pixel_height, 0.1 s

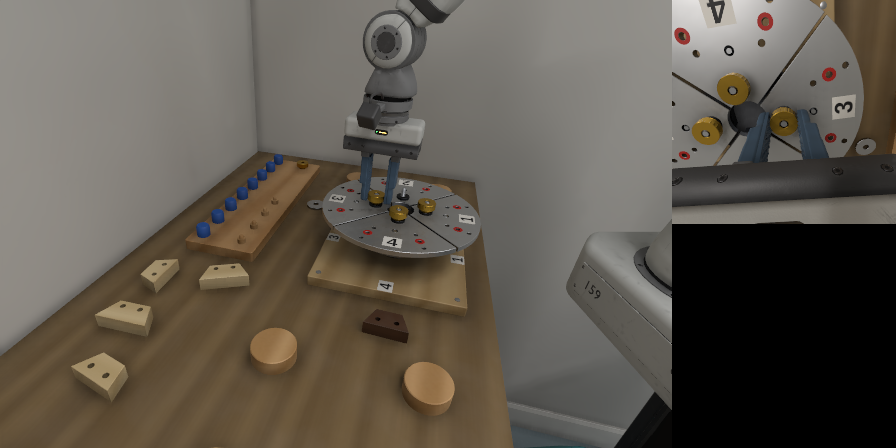R 81 273 566, 0 100 0, -95 0 30, 27. Base. Camera 388, 3 51 86, 100 -6 0

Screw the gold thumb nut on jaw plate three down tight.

R375193115500551500474 B500500500
